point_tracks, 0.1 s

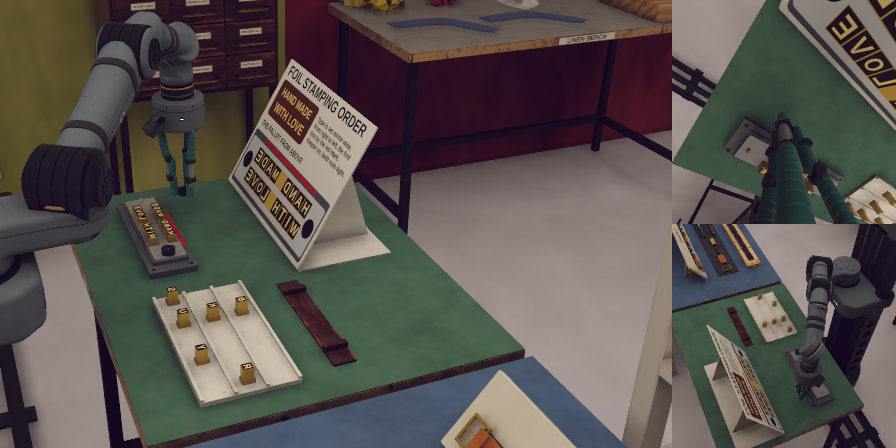R -310 -75 1856, -2 88 47, 97 -10 23, 23. Base. Camera 853, 2 -88 -47
0: (179.3, 131.8, 1.800)
1: (172.3, 187.4, 1.851)
2: (193.7, 185.5, 1.861)
base: (0.000, 0.000, 0.000)

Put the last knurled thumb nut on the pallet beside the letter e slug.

0: (170.2, 128.2, 1.794)
1: (166.5, 185.5, 1.839)
2: (181.4, 181.2, 1.859)
